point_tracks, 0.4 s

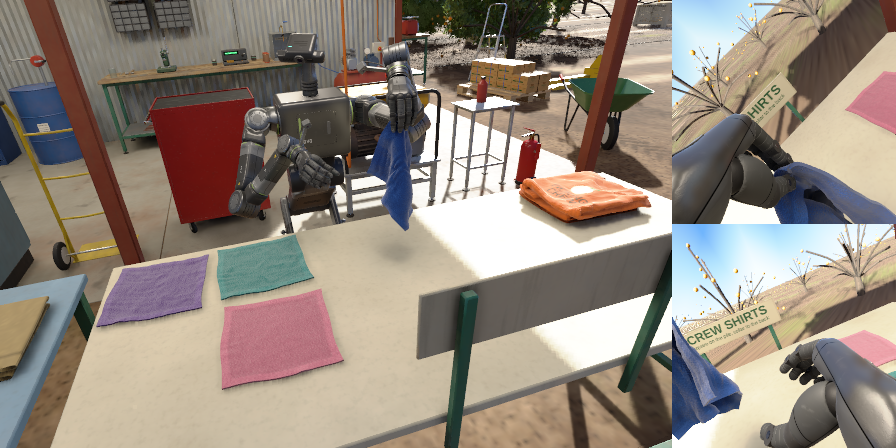R -13 -155 1270, 86 49 -13, -29 26 -92, 62, tips 15 8 124, 21 86 125, 4 85 125, -13 86 122, -28 88 109. L 164 -266 1114, 5 97 25, 4 -26 97, 0, tips 12 -35 124, 21 -50 125, 4 -52 126, -13 -47 122, -28 -49 109. Base. Camera 1516, -6 -87 -48
0: (298.4, 155.5, 1.285)
1: (334.7, 171.7, 1.308)
2: (326.9, 175.6, 1.232)
3: (0.015, 0.008, 0.124)
4: (0.021, 0.086, 0.125)
5: (0.004, 0.085, 0.125)
6: (-0.013, 0.086, 0.122)
7: (-0.028, 0.088, 0.109)
10: (394.0, 80.2, 1.084)
11: (394.3, 126.1, 1.124)
12: (395.1, 126.3, 1.104)
13: (0.012, -0.035, 0.124)
14: (0.021, -0.050, 0.125)
15: (0.004, -0.052, 0.126)
16: (-0.013, -0.047, 0.122)
17: (-0.028, -0.049, 0.109)
base: (0.000, 0.000, 0.000)

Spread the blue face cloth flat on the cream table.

0: (308.4, 150.4, 1.272)
1: (345.6, 164.4, 1.285)
2: (338.3, 169.9, 1.223)
3: (0.015, 0.014, 0.124)
4: (0.021, 0.080, 0.125)
5: (0.004, 0.080, 0.125)
6: (-0.013, 0.081, 0.122)
7: (-0.028, 0.082, 0.109)
10: (394.0, 80.1, 1.083)
11: (394.3, 126.1, 1.123)
12: (395.0, 126.3, 1.104)
13: (0.021, -0.081, 0.098)
14: (0.018, -0.024, 0.112)
15: (0.005, -0.037, 0.118)
16: (-0.013, -0.048, 0.122)
17: (-0.028, -0.048, 0.109)
